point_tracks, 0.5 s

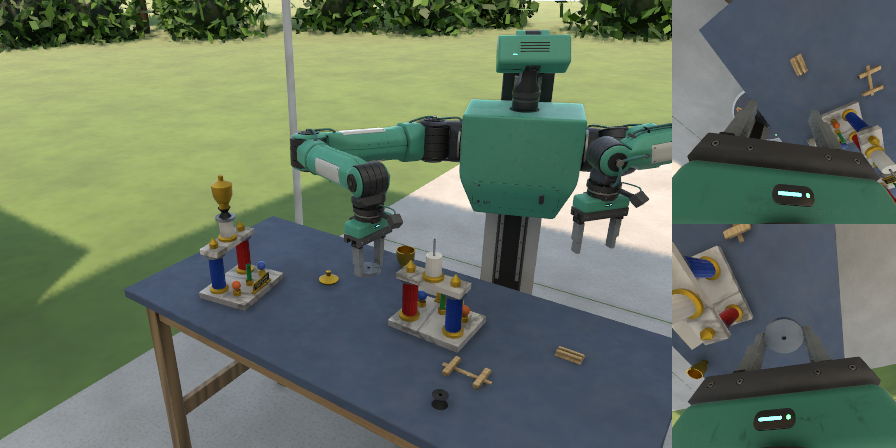R 75 96 1312, 3 91 41, -71 31 -64, 54. L 581 47 1295, 3 91 42, -97 13 -20, 78. Base. Camera 869, -3 -91 -42
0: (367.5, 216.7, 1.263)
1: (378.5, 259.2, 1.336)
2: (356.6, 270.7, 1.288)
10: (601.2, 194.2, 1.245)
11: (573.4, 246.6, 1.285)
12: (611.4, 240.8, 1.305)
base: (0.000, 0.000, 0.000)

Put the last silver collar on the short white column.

0: (407.6, 181.0, 1.273)
1: (414.3, 225.4, 1.345)
2: (398.3, 234.8, 1.301)
10: (601.3, 194.2, 1.245)
11: (573.4, 246.6, 1.285)
12: (611.5, 240.8, 1.305)
